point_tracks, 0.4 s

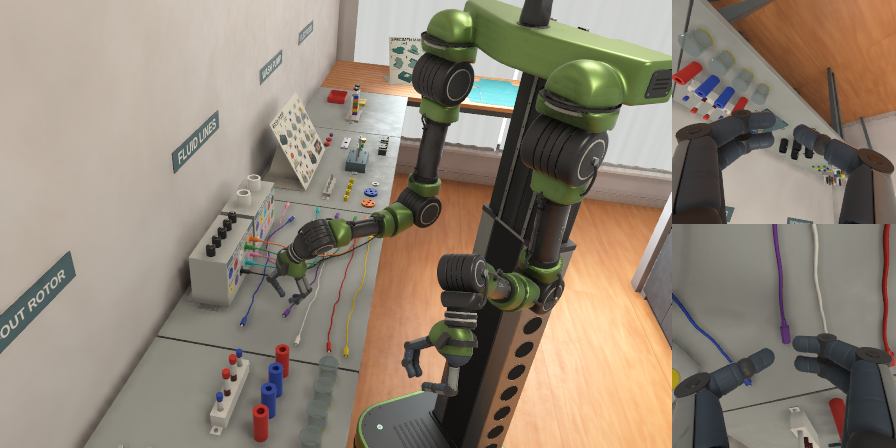R -137 212 1518, -13 89 44, 90 29 -33, 18, tips 0 -18 130, 12 17 131, -12 17 131. L 159 310 1048, -51 78 35, 50 61 -62, 17, tips 0 18 129, 12 -16 130, -12 -16 130. Base. Camera 1895, 7 -85 -53
0: (290.5, 261.4, 1.465)
1: (280.8, 295.6, 1.524)
2: (292.5, 300.1, 1.512)
3: (0.000, -0.018, 0.130)
4: (0.012, 0.017, 0.131)
5: (-0.012, 0.017, 0.131)
10: (452.9, 338.2, 1.006)
11: (422.3, 389.3, 1.037)
12: (410.9, 374.3, 1.059)
13: (0.000, 0.018, 0.129)
14: (0.012, -0.016, 0.130)
15: (-0.012, -0.016, 0.130)
base: (0.000, 0.000, 0.000)

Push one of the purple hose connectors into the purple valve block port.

0: (291.3, 264.2, 1.466)
1: (281.5, 298.5, 1.524)
2: (293.4, 302.8, 1.513)
3: (0.000, -0.019, 0.130)
10: (452.8, 338.1, 1.006)
11: (422.3, 389.2, 1.037)
12: (410.8, 374.1, 1.060)
14: (0.012, -0.017, 0.130)
15: (-0.012, -0.017, 0.130)
